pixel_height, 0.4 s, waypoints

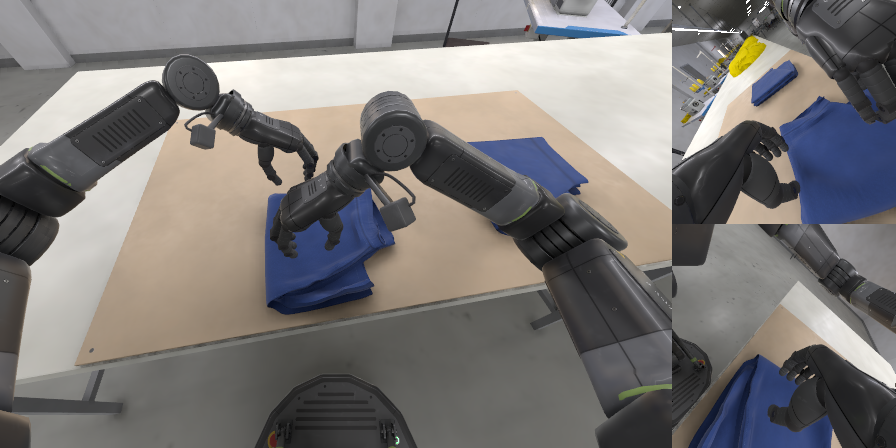R -41 357 223, -2 100 -1, -98 -2 -17, 45, tips 15 17 124, 21 77 125, 4 77 125, -13 77 122, -28 79 109. L -89 354 390, 9 100 1, -98 9 -17, 45, tips 15 -17 124, 21 -77 125, 4 -77 125, -13 -78 122, -27 -80 110. Base. Head 0 45. Camera 472, 0 80 60, 100 0 0

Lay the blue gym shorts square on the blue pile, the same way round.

R263271083504500482501t500500500i500500500m500500500r500500500l500500500 L264193080502500491501t500500500i500500500m500500500r500500500l500500500 B500500500
